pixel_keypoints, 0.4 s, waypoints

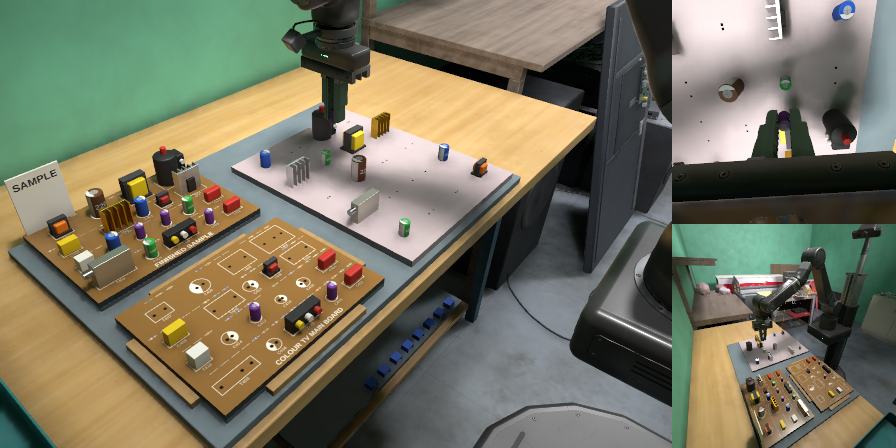R -3 -192 931, -1 80 61, -76 -40 52, 11. Camera 1291, 1 -80 -60

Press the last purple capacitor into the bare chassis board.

R478284350483401365474394360
